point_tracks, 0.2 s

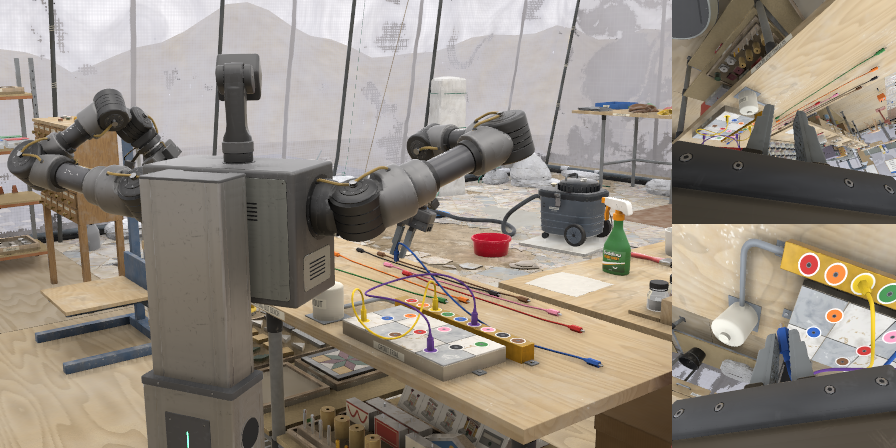R 154 68 1952, -31 93 19, 85 35 -38, 13. L -393 -98 2079, 60 74 30, 25 -53 81, 24. Base. Camera 659, -2 -98 -21
0: (413.1, 205.0, 1.930)
1: (391.4, 248.2, 1.959)
2: (403.3, 253.2, 1.946)
10: (154.7, 150.6, 2.043)
11: (188.6, 181.7, 2.097)
12: (181.8, 190.0, 2.061)
base: (0.000, 0.000, 0.000)

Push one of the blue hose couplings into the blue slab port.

0: (410.0, 208.0, 1.927)
1: (389.9, 253.2, 1.928)
2: (397.0, 255.7, 1.918)
10: (154.7, 150.6, 2.043)
11: (188.5, 181.7, 2.097)
12: (181.8, 190.0, 2.061)
